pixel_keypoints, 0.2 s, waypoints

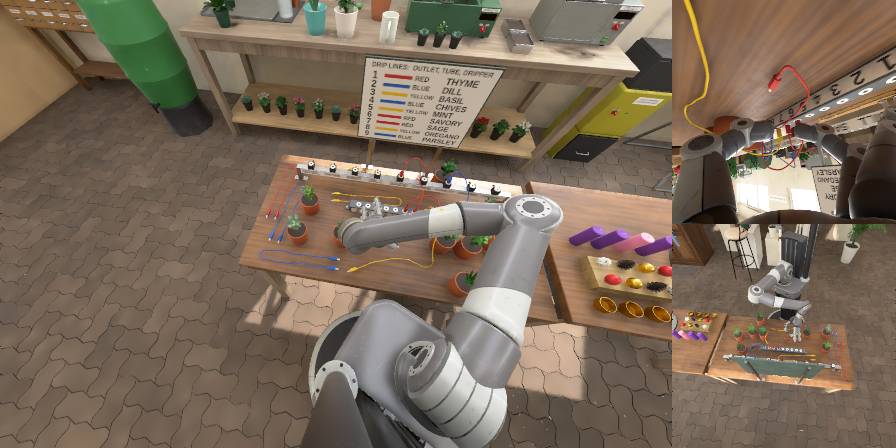R 199 21 870, 51 -5 86, -49 -83 25, 23, tips 0 -25 158, 30 125 157, 0 22 160, -30 122 160. Base. Head 35 61. Camera 857, 0 -49 -87

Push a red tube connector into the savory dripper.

R539511510553515509547501509t500500500i500499500m500500500r500504496 B500500500
